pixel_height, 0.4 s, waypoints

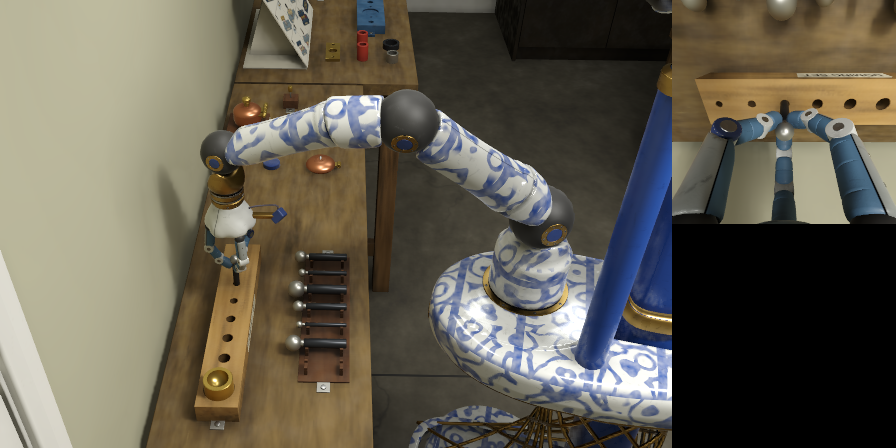R -184 964 1060, 1 100 0, -51 1 -86, 7, tips 0 -11 145, 10 6 145, -10 6 145. Base. Camera 1060, 1 63 77, 100 -1 0

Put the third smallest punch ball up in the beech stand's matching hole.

R234262092500500500493t500504498i494497497m505497498 B500500500
